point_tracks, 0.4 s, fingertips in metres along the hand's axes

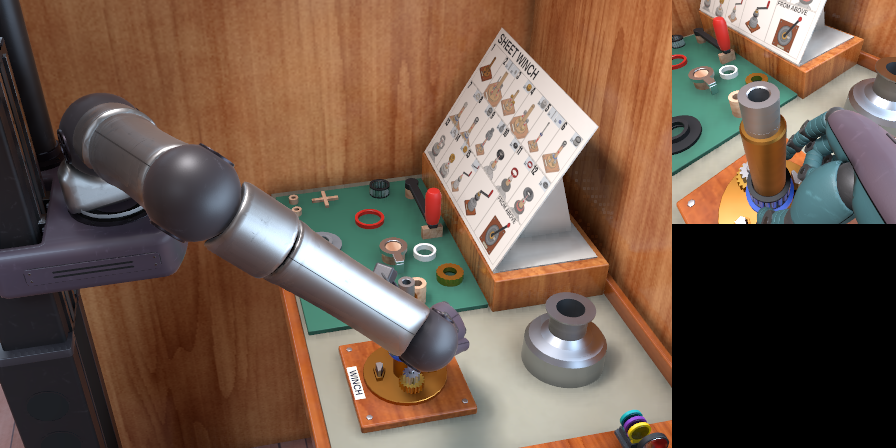R 114 173 1234, -36 43 83, 75 -39 53, 33, tips 15 14 125, 15 80 125, 6 43 74, -10 40 66, -21 39 60. Base. Camera 954, -3 -82 -57
0: (448.2, 310.9, 1.134)
1: (398.3, 346.1, 1.220)
2: (422.9, 329.8, 1.248)
3 thumb: (0.015, 0.014, 0.125)
4 index: (0.015, 0.080, 0.125)
5 middle: (0.006, 0.043, 0.074)
6 ring: (-0.010, 0.040, 0.066)
7 little: (-0.021, 0.039, 0.060)
base: (0.000, 0.000, 0.000)

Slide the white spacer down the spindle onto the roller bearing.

0: (487.4, 280.7, 1.163)
1: (438.1, 317.4, 1.251)
2: (461.6, 303.0, 1.277)
3 thumb: (0.016, 0.014, 0.125)
